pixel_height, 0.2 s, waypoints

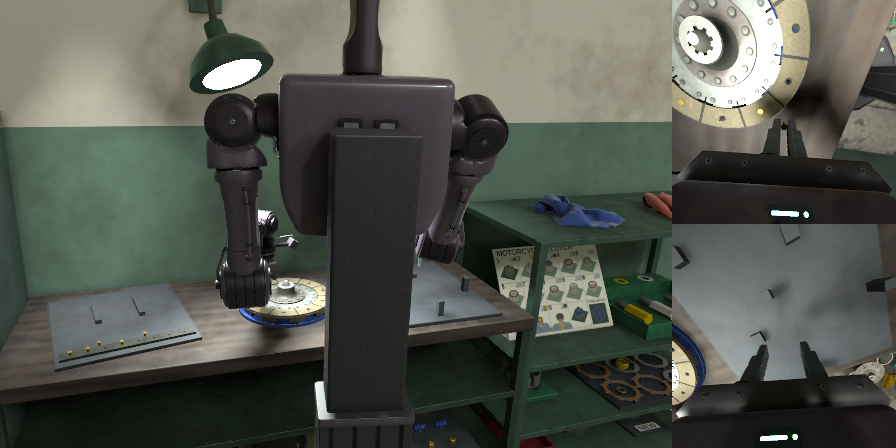R 235 562 1493, 0 100 0, 100 0 -5, 45. L -179 607 1311, 0 100 0, 38 0 -93, 8. Base. Camera 689, 1 29 96, 100 -3 0

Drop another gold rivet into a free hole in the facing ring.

R409261127 L276298078500500499492 B500500500
